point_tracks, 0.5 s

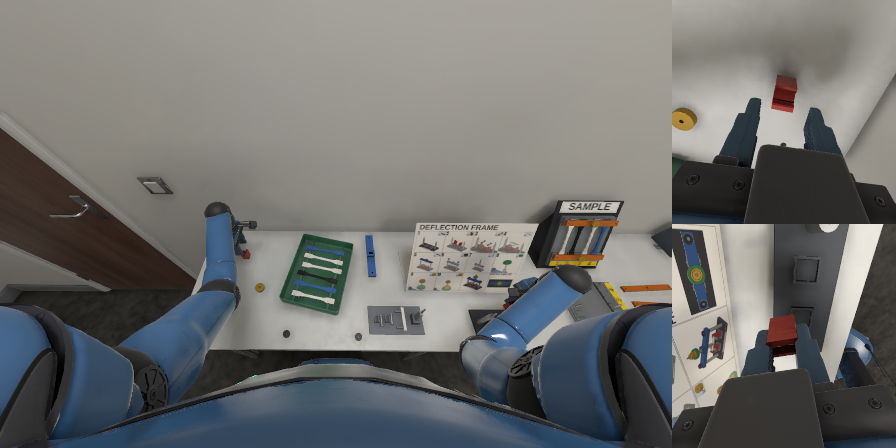R 596 271 758, 0 59 81, 22 79 -57, 26. L -392 95 934, 0 59 81, -2 -80 59, 46. Base. Head 0 54. Camera 896, 0 -59 -81
0: (539.4, 292.0, 0.661)
1: (508.6, 297.5, 0.771)
2: (517.7, 311.0, 0.745)
10: (228.9, 229.5, 0.837)
11: (241.8, 239.3, 0.953)
12: (238.1, 253.1, 0.914)
base: (0.000, 0.000, 0.000)
head: (0.001, 0.942)

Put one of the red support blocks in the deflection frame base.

0: (549.8, 306.3, 0.678)
1: (521.6, 313.4, 0.781)
2: (524.4, 319.5, 0.769)
10: (228.8, 230.1, 0.837)
11: (241.7, 239.6, 0.953)
12: (238.1, 253.5, 0.915)
